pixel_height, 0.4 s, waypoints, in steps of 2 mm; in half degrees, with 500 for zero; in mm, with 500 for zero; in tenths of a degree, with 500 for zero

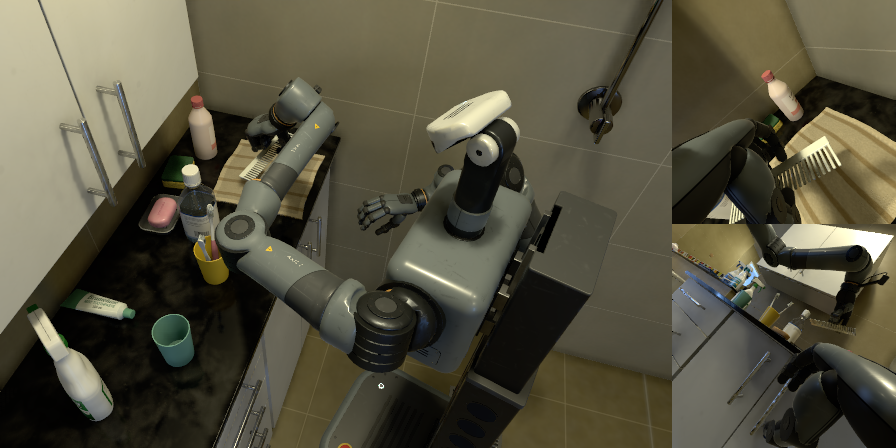R 153 1132 967, -65 74 -17, -71 -67 -20, 49, tips 17 14 123, 26 79 125, 6 80 125, -16 80 121. L -119 887 994, 9 100 1, 91 -8 -40, 20, tips 17 -21 108, 26 -70 110, 6 -45 63, -14 -43 57. Base. Camera 1893, 4 76 65, 100 -5 0

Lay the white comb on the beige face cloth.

R371226381500500500501t500500500i500500500r500500500 L279158457512468505485t502491497i499510496m500500500r500500500
